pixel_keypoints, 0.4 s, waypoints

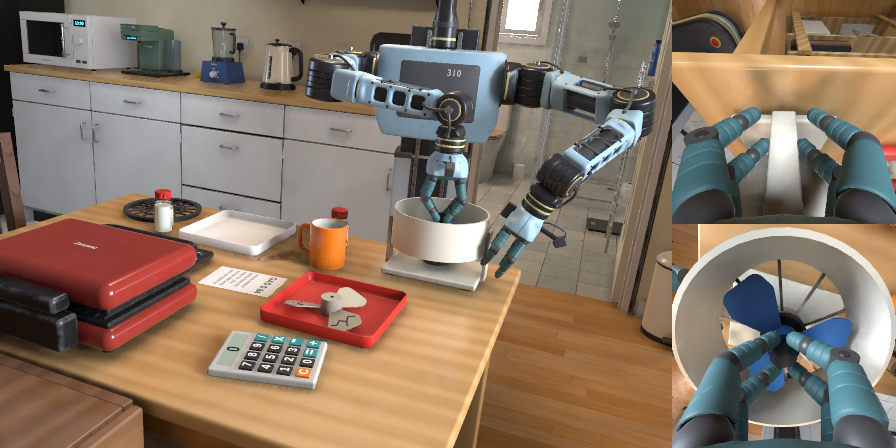R 222 -22 1311, -7 95 31, -99 -10 9, 5, tips 19 -11 132, 19 10 130, -19 11 131, -19 -10 131. L 331 78 1294, -46 78 42, -38 26 -89, 45, tips 18 31 131, 19 -31 131, -19 -22 131, -19 21 130. Base. Camera 498, 6 -95 -30

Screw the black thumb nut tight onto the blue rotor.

R610400500610484499595482500t500498499i500504500m500502500r500496500 L691487500654561502659547498t500500500i500500500m500521492r500479492 B500500500
